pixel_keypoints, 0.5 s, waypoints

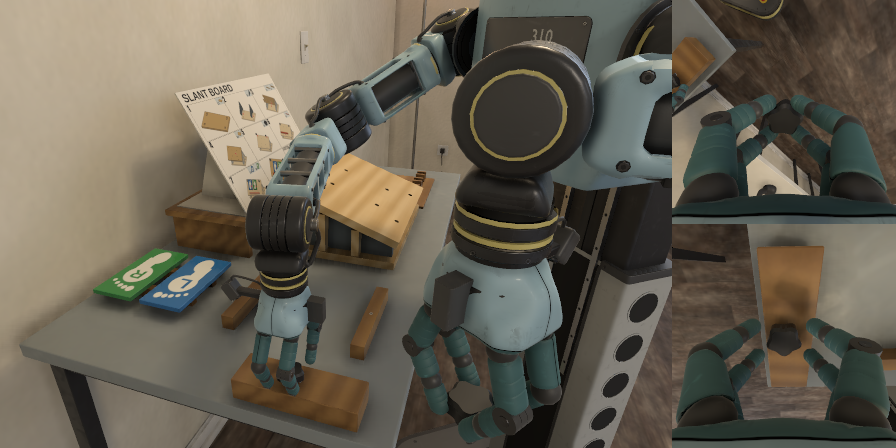R -64 199 605, 0 91 42, 32 -40 86, 44, tips 19 -30 131, 19 30 131, -19 30 131, -19 -30 131. L 103 135 333, 0 91 42, 56 35 -75, 13, tips 19 14 129, 19 -15 130, -19 -14 130, -19 15 130. Base. Camera 499, 0 -91 -42

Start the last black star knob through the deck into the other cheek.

R450608503443741499463691506t500500500i500500500m500500500r500499500 L657558500643774515622749486t499488495i501521490m501518492r501478490 B500500500
